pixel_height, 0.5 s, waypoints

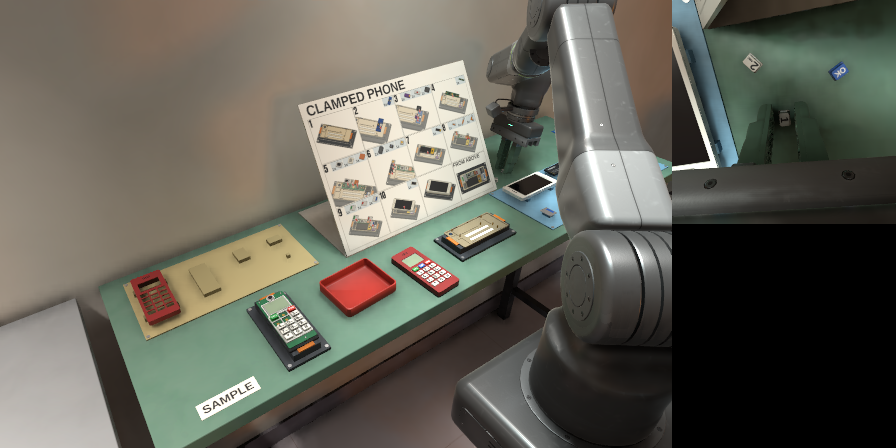R 390 576 1023, -15 99 -8, -47 0 88, 17. Base. Camera 594, -2 58 81, 100 4 0

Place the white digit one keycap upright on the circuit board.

R503165018500500500492 B500500500
